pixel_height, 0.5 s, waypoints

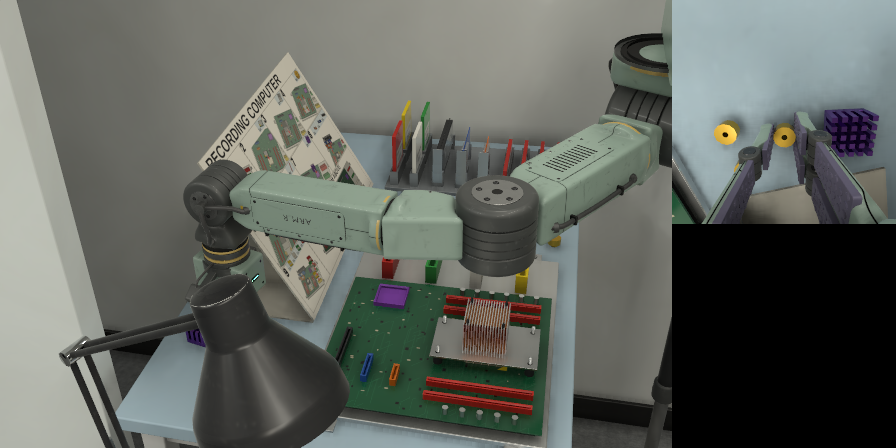R -183 788 934, 0 100 0, -87 0 49, 19. Base. Camera 809, -3 54 84, 100 5 0

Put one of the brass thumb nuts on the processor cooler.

R244295095500493500494 B500500500
